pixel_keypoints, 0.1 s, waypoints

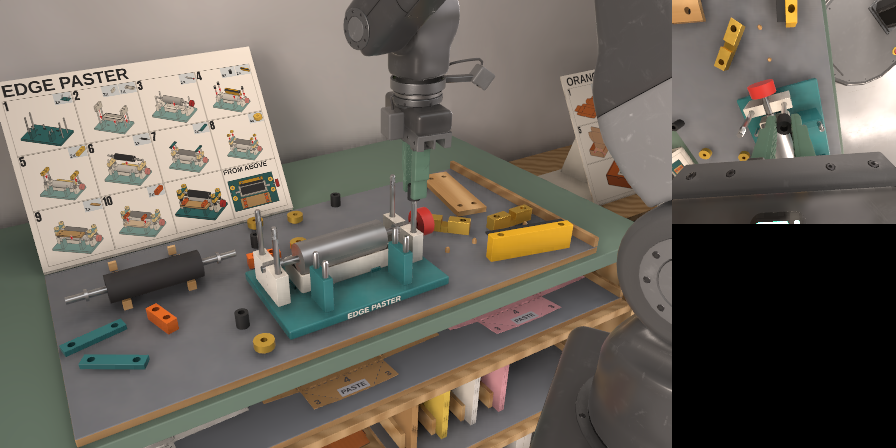R 108 -52 833, 3 88 48, 30 45 -84, 17. Base. Camera 1319, -4 -88 -48

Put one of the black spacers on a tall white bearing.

R580316501575439493581448509 B500500500
